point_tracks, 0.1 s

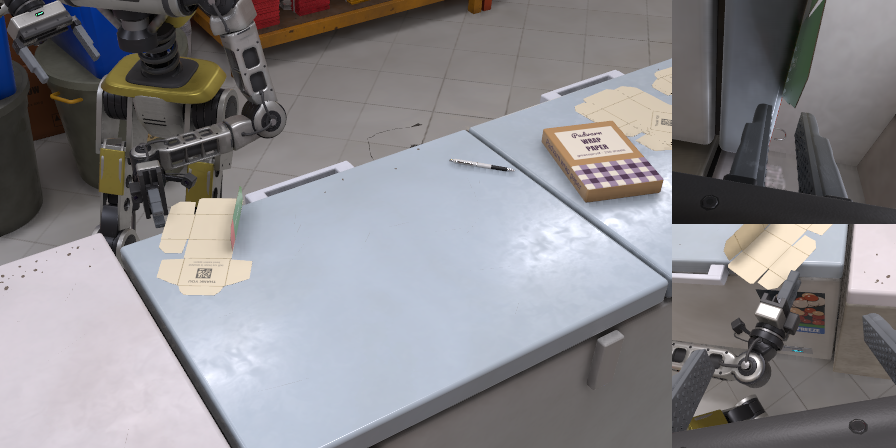R -525 -313 1699, 58 81 1, -65 47 -59, 110. L -352 -15 1720, 29 58 -76, -2 -79 -61, 19. Camera 1044, -1 -79 -62
0: (32.0, 13.8, 1.698)
1: (94.7, 52.0, 1.737)
2: (39.3, 76.0, 1.660)
10: (149.8, 182.4, 1.810)
11: (156.4, 207.6, 1.708)
12: (159.2, 223.2, 1.731)

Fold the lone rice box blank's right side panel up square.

10: (160.4, 182.1, 1.809)
11: (167.8, 207.9, 1.707)
12: (170.2, 222.5, 1.729)
